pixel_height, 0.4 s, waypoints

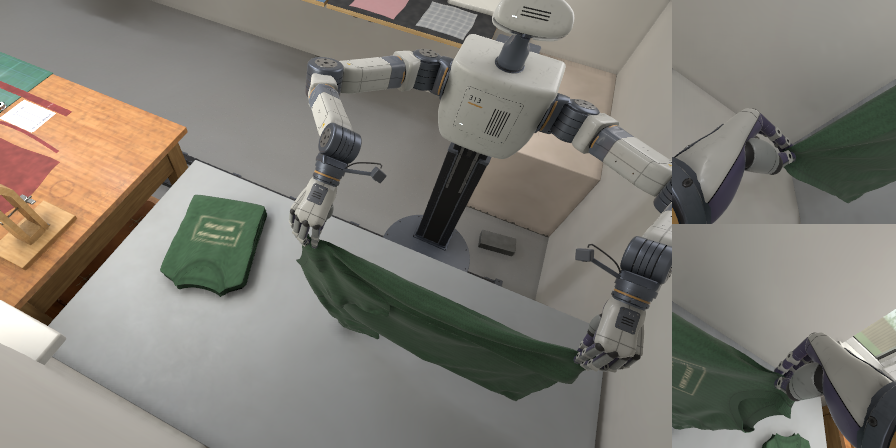R -20 803 473, -11 97 -23, -41 -25 -88, 1, tips 13 36 125, 21 52 126, 2 52 126, -13 49 122, -28 49 109. L 512 804 221, -11 97 -23, 41 26 88, 0, tips 17 -38 125, 21 -52 126, 9 -51 126, -13 -47 122, -28 -49 109. Base. Camera 1299, 3 84 54, 100 -4 0

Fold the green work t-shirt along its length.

R313229541500500500499t508543476i497475488m503487493r501498499l500500500 L595350540500500500500t504457475i497526487m496513492r500500500l500500500 B500500500
